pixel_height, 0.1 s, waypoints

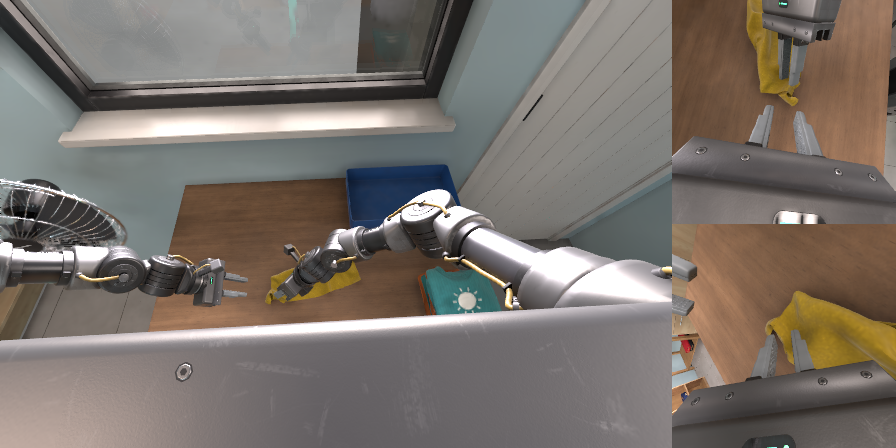R -166 822 216, -60 79 -12, 46 47 75, 21. L -261 745 206, 57 81 10, 6 8 -99, 29. Base. Camera 855, 0 88 48, 100 0 0

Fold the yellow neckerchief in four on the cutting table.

R281290032500500500500 L241286110501500499500 B500500501
